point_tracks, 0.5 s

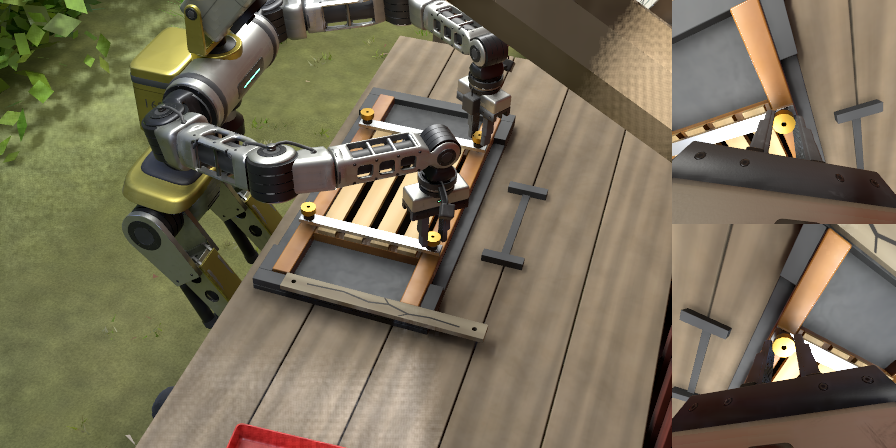R 180 24 1790, 1 75 66, -94 24 -26, 29. L 302 -187 2028, 1 75 66, 60 53 -61, 27. Base. Camera 2130, -1 -75 -66
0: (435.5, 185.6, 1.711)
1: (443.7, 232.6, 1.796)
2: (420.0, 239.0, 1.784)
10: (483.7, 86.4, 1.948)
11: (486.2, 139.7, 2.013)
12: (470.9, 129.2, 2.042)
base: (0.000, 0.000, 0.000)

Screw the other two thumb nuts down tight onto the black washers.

0: (435.8, 185.2, 1.711)
1: (436.5, 237.7, 1.786)
2: (427.7, 233.1, 1.795)
10: (483.5, 86.3, 1.948)
11: (477.1, 137.0, 2.021)
12: (479.8, 131.8, 2.035)
